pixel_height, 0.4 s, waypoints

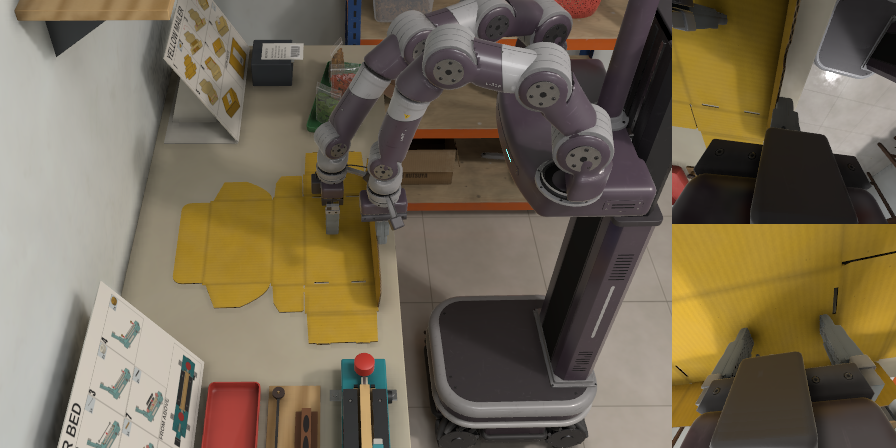R -10 1329 1275, -1 100 0, -4 0 100, 94. L 100 1270 1149, 1 100 0, 100 -1 7, 0. Base. Camera 1344, 0 73 68, 100 0 0

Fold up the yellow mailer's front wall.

R332214006500499499500 L363242054500500501500 B500500500
